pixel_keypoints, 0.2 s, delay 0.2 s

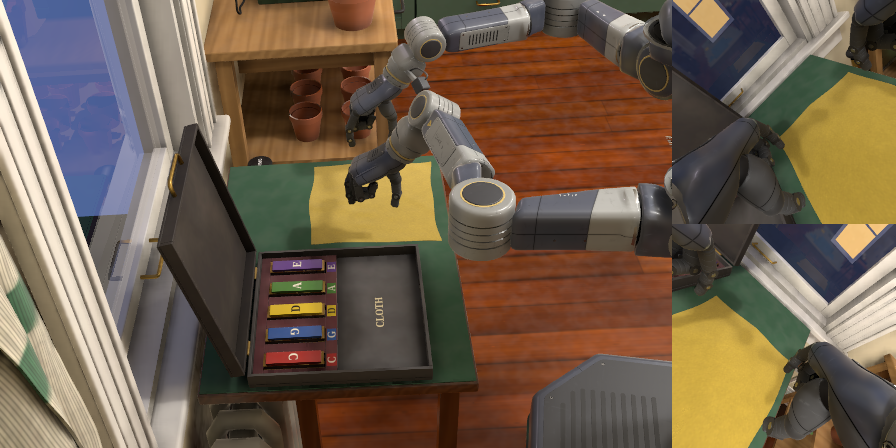R 73 -175 1724, 6 75 66, -99 12 -5, 44, tips 15 6 125, 15 87 125, 6 43 74, -10 41 66, -21 39 60. L 70 -46 1577, 6 75 66, 98 6 -17, 44, tips 15 -6 125, 15 -87 125, 6 -44 75, -10 -40 67, -21 -39 60. Base. Camera 1092, -6 -75 -66

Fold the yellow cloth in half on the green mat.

R534312510550382509522388509t500500500i500500500m500500500r500500500l500500499 L534400510551477510522474510t500500500i500500500m500500500r500500500l500500500 B500500500
